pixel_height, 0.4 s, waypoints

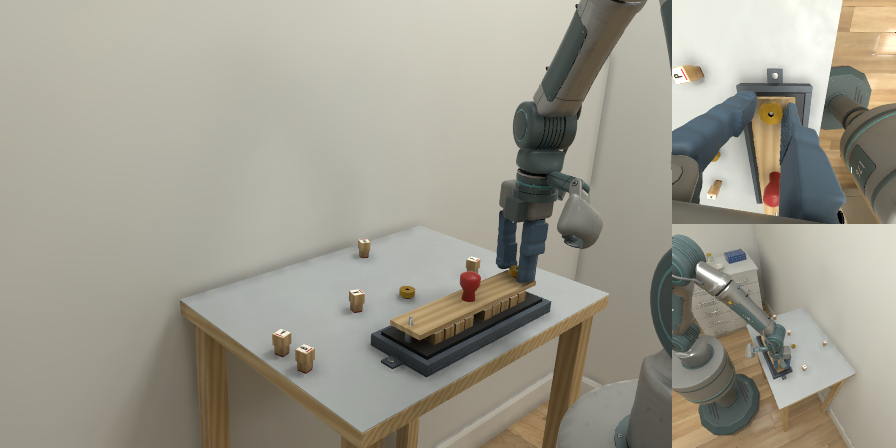R 323 430 974, -1 100 0, 42 0 -91, 35. Camera 494, 1 34 94, 100 -2 0

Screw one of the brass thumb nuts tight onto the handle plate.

R526270064500410500500
